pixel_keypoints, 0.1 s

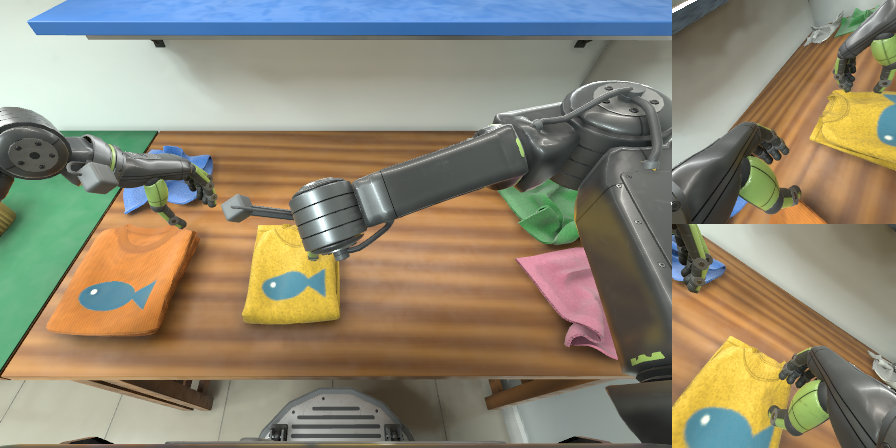R -37 32 507, -10 63 77, 6 -77 63, 39, tips 15 22 124, 21 75 125, 4 77 125, -13 78 122, -28 80 109. L -251 -24 510, 12 66 74, -58 65 -49, 45, tips 15 -17 124, 21 -77 126, 4 -77 126, -12 -78 122, -27 -79 109. Base. Head 0 52. Camera 488, 0 -62 -78

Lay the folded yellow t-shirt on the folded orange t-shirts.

R492443517485540506483496514t500495500i500502500m500500500r500500500 L335399510359500508385467506t500500500i500500500m500500500r500500500l500500500 B500500500 E501500
